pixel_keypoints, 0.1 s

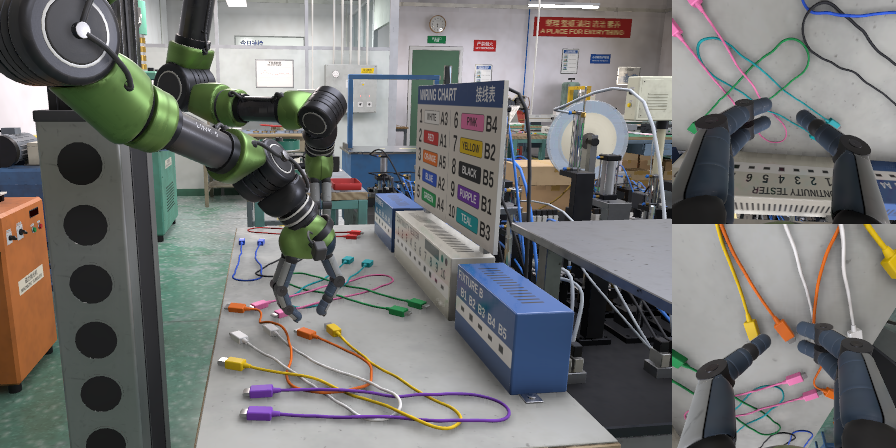R -45 135 916, -1 98 21, -93 7 -36, 28, tips 0 -23 146, 12 22 147, -12 22 147. L -36 -8 1191, -1 98 22, -13 -22 97, 27, tips 0 22 146, 12 -21 146, -12 -22 146. Base. Camera 383, 0 -98 -22

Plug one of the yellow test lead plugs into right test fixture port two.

R484496503496603501471607503t500500499i500500500m500500500 L482407500t500500499i500500500m500500500 B500500500
